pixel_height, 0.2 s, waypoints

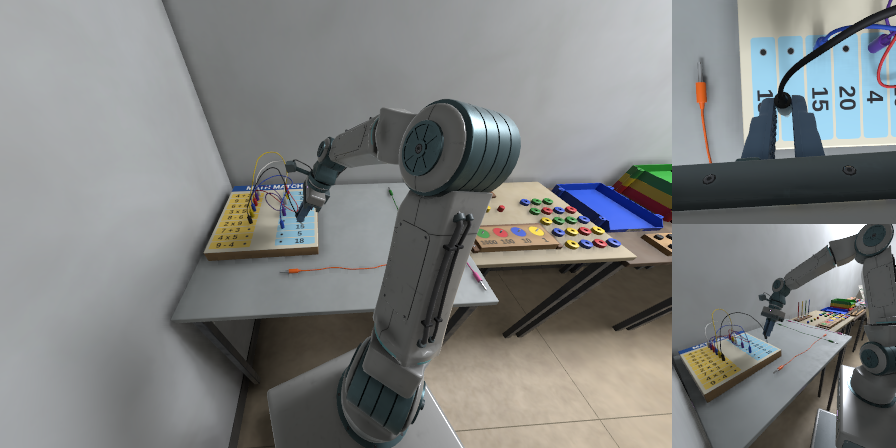R -109 454 528, -47 88 -2, -11 -4 99, 13. Base. Head -23 43. Camera 587, 0 68 73, 100 0 0

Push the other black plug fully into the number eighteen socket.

R289221122494504522487
